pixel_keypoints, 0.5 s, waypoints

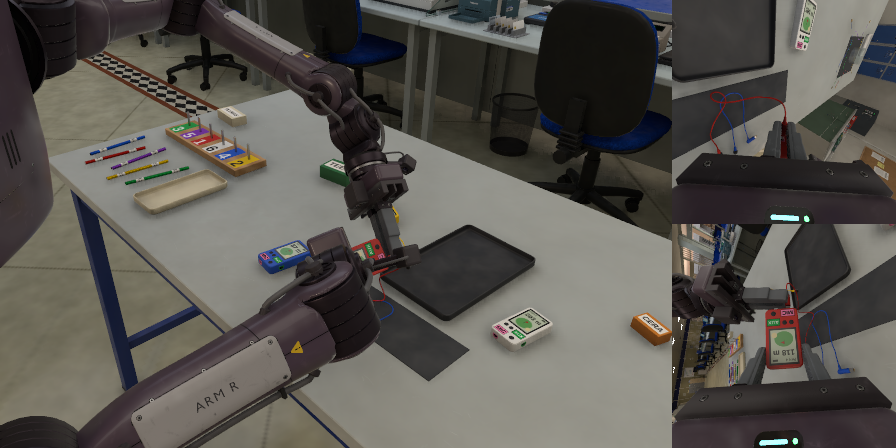R 15 64 845, 9 1 100, 38 93 -4, 49. L 86 40 906, 27 93 -27, 43 -36 -83, 8. Camera 636, 0 -85 -53

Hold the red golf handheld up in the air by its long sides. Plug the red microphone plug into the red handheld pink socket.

R504573501503535500519592501 L531432498555536501548543494
